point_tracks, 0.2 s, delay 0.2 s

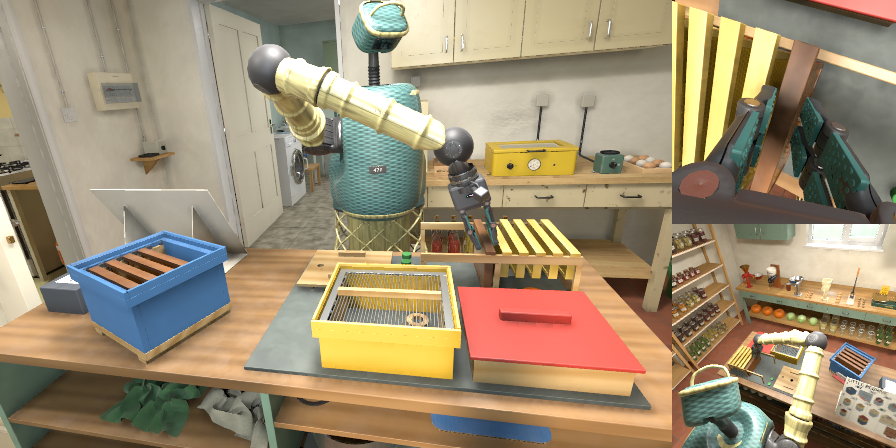R 355 31 886, 40 89 24, -89 31 32, 27. Base. Camera 497, -7 -94 -34
0: (467.5, 190.5, 0.857)
1: (493.0, 233.0, 0.879)
2: (473.1, 238.8, 0.894)
base: (0.000, 0.000, 0.000)

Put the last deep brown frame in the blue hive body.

0: (467.9, 190.0, 0.857)
1: (491.5, 233.4, 0.880)
2: (471.4, 238.6, 0.894)
